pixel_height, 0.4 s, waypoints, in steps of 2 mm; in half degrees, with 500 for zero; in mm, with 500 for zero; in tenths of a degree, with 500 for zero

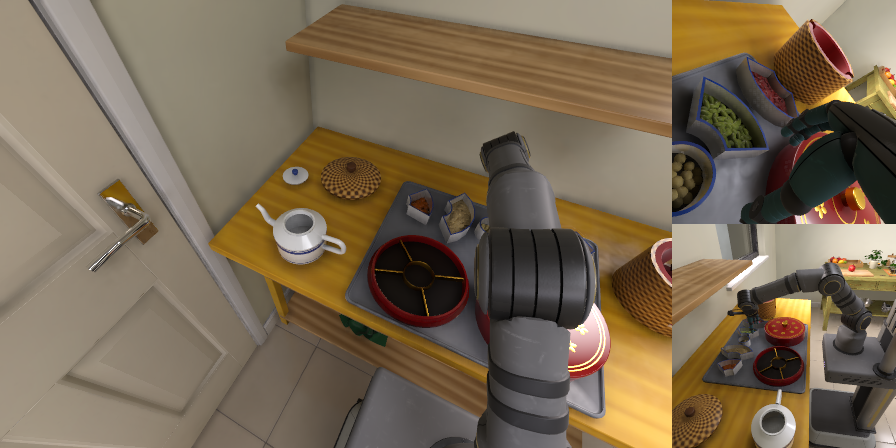R 396 522 393, 0 100 0, 93 0 -38, 73, tips 13 -3 104, 18 82 105, 3 82 105. Base. Camera 1439, 0 78 62, 100 0 0

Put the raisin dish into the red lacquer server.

R536225448500520500501t500500500i500500500m500500500 B500500500
